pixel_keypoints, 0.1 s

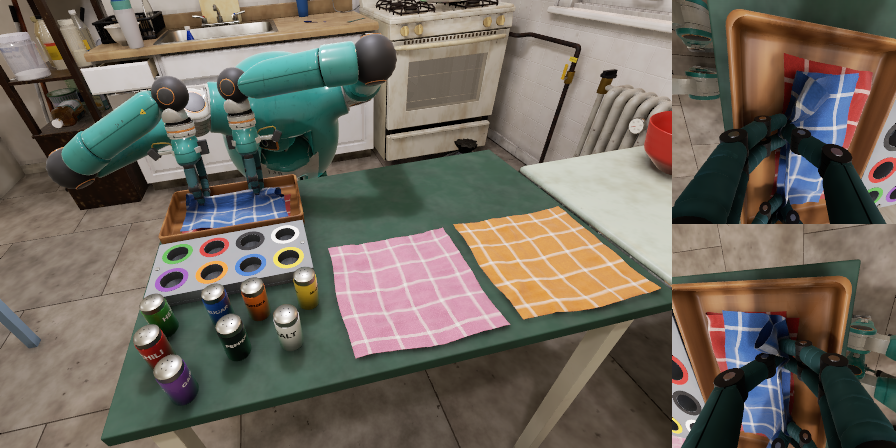R -325 -65 834, 10 88 46, -20 -43 88, 0, tips 0 -7 146, 12 2 146, -12 5 148. L -197 -91 852, 9 89 45, 20 43 -88, 0, tips 0 5 146, 12 -5 148, -12 -4 147. Base. Camera 480, -6 -79 -61

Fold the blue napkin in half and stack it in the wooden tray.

R350385500364461500366456500t500533478i500479488m500472484 L409371500420447497420441504t500468478i500528483m500523486 B500500500
